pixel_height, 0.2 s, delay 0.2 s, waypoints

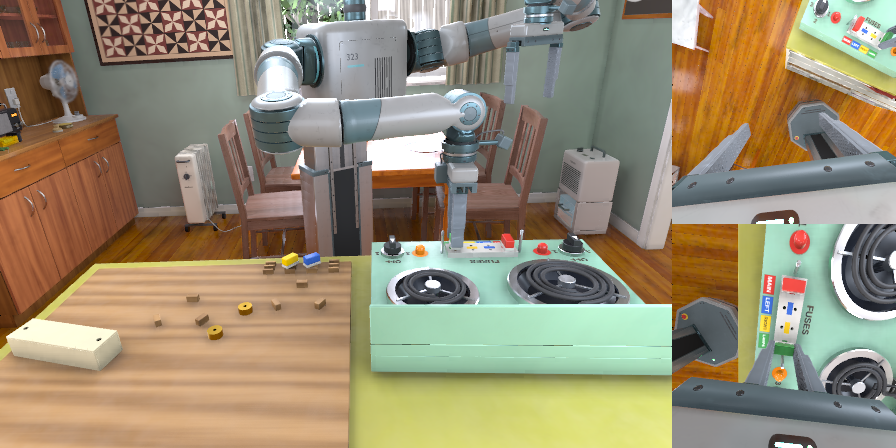R 226 408 834, 0 100 -1, -8 -1 -100, 34. L 475 177 1145, 0 100 0, -88 0 -47, 128. Base. Camera 507, -2 40 92, 100 5 0

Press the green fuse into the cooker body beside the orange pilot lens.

R454247073500499500466 L529095329 B500500500
